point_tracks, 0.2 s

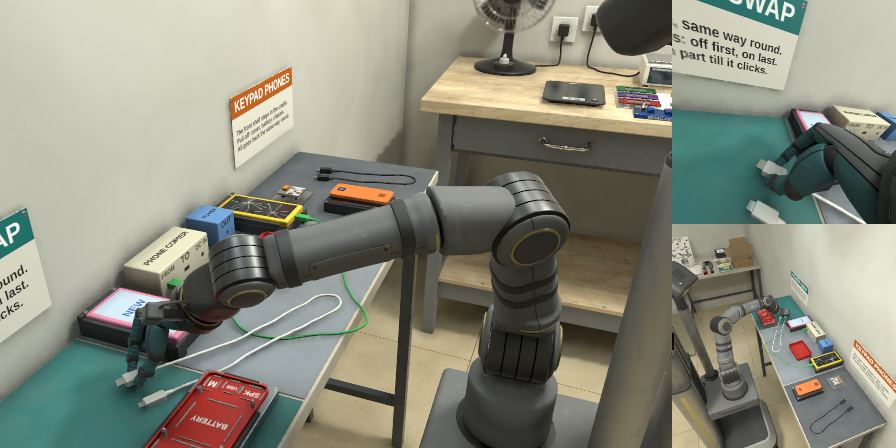R -243 178 738, -39 91 16, -58 -37 72, 7, tips 14 24 104, 14 49 105, 6 38 53. Base. Camera 1377, 0 -89 -46
0: (169.6, 281.4, 0.719)
1: (139.8, 375.4, 0.728)
2: (132.2, 363.4, 0.747)
3: (0.014, 0.024, 0.104)
4: (0.014, 0.049, 0.105)
5: (0.006, 0.038, 0.053)
base: (0.000, 0.000, 0.000)

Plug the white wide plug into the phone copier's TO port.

0: (184.0, 249.0, 0.726)
1: (148.9, 336.9, 0.745)
2: (146.2, 327.9, 0.761)
3: (0.015, 0.034, 0.102)
4: (0.015, 0.040, 0.102)
